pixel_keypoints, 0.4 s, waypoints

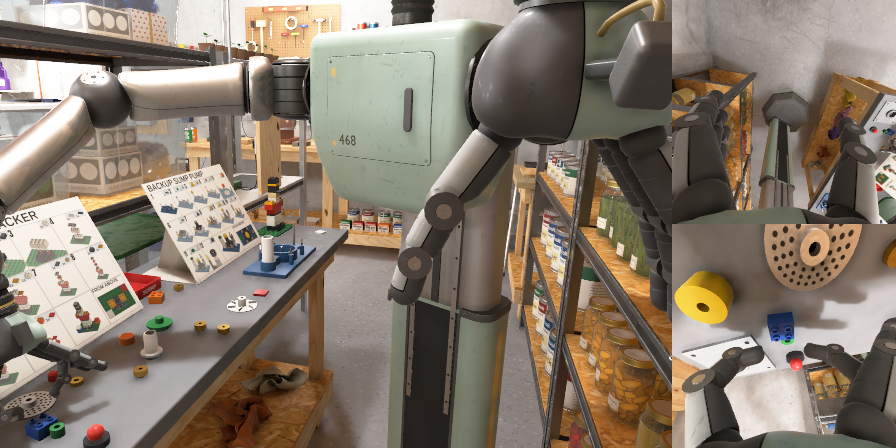R -445 274 752, 33 93 14, 44 -28 85, 41, tips 0 -30 129, 23 103 129, 0 29 130, -23 100 131. L 115 36 282, -1 97 26, -98 -6 17, 126, tips 0 76 145, 23 -74 147, 0 -74 147, -23 -74 147. Base. Camera 502, 1 -97 -25

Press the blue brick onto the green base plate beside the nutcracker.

R172667500184793500223757500t500500500i500500500m500500500r500503497 L731261499 B500500500
